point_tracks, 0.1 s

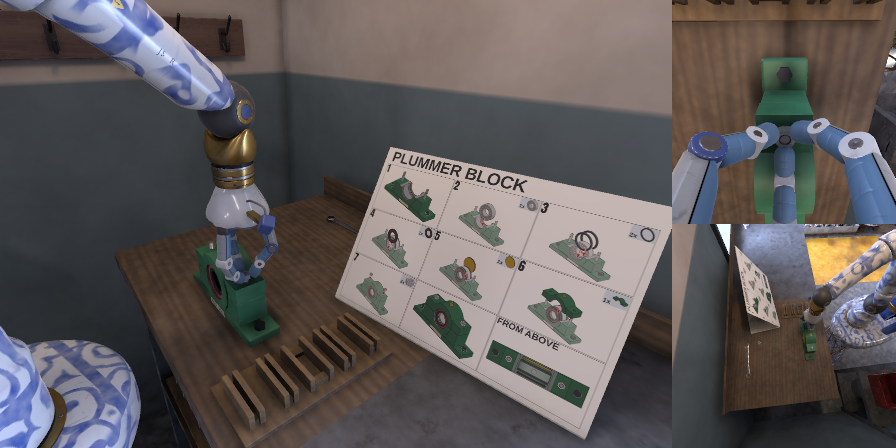R -148 74 614, -1 90 43, -99 5 -13, 12, tips 0 -13 146, 13 7 146, -12 8 146. Base. Camera 1292, 1 -90 -43
0: (235.8, 199.9, 0.562)
1: (253.8, 268.1, 0.616)
2: (233.3, 269.6, 0.612)
3: (0.000, -0.013, 0.146)
4: (0.013, 0.007, 0.146)
5: (-0.012, 0.008, 0.146)
base: (0.000, 0.000, 0.000)

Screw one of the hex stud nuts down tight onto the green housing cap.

0: (235.7, 200.3, 0.562)
1: (248.9, 270.3, 0.611)
2: (238.2, 267.9, 0.617)
3: (0.000, -0.009, 0.144)
4: (0.007, 0.004, 0.143)
5: (-0.007, 0.004, 0.143)
